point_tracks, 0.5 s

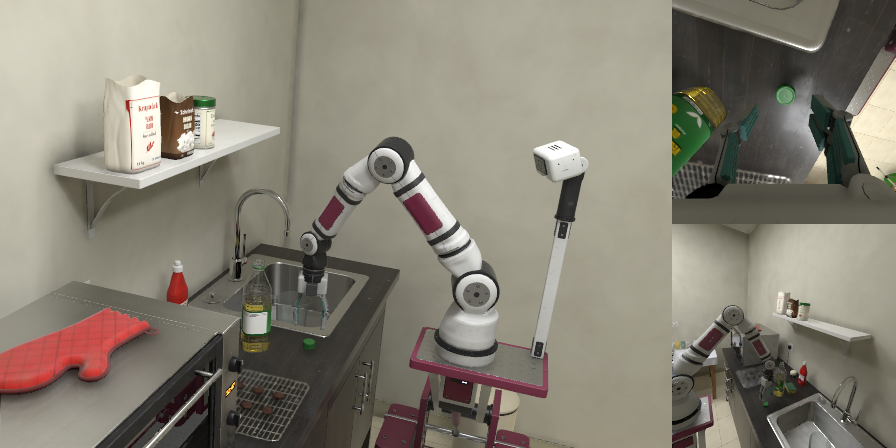R -77 283 1895, -8 95 32, 100 9 0, 66. Camera 953, 8 -95 -31
0: (311.7, 282.0, 1.857)
1: (294.2, 318.2, 1.895)
2: (323.5, 320.8, 1.895)

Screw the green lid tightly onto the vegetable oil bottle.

0: (311.8, 290.6, 1.867)
1: (295.8, 326.5, 1.905)
2: (322.0, 328.8, 1.905)
